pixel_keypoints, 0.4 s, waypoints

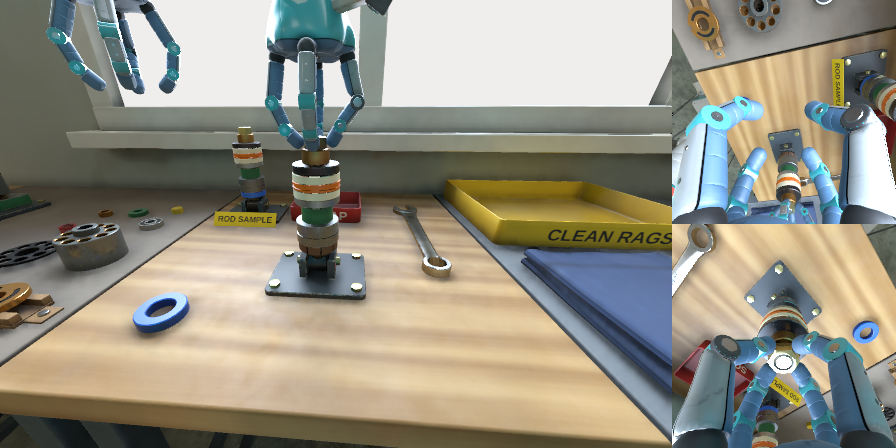R -24 -98 274, 0 91 41, -100 -2 3, 24, tips 0 -19 122, 19 0 124, 0 18 124, -19 0 123. L -250 -176 298, 0 92 40, -49 -35 80, 53, tips 0 33 123, 33 0 123, 0 -33 123, -33 0 123. Base. Camera 211, 0 -91 -41

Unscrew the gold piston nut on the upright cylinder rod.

R473163499507368497448368500t500490501i511500500m500513500r489500500 L258112501301291506291279494i500500500m500500500r500500500 B500500500
